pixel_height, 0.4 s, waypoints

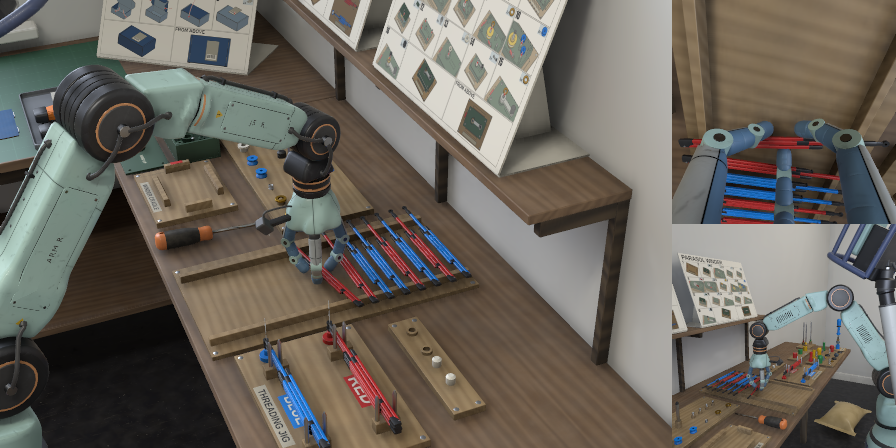R -66 930 1349, 0 100 0, -4 0 100, 30, tips 0 -23 146, 20 11 146, -20 12 147. Base. Camera 952, -2 53 85, 100 4 0

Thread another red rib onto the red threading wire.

R316267023500500500488t500507500i494497500m502498500 B500500500
